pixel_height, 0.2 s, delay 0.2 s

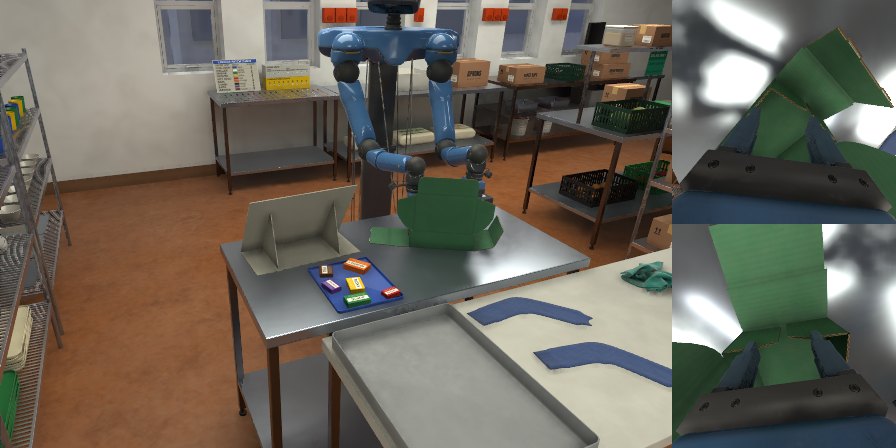R 319 842 1854, 0 100 -1, 11 1 99, 71. L 553 798 1876, -4 100 -7, 41 -4 -91, 64. Base. Camera 927, 1 42 91, 100 -2 0

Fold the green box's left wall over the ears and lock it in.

R410220075501500500501 L494210127500434515486 B500500500
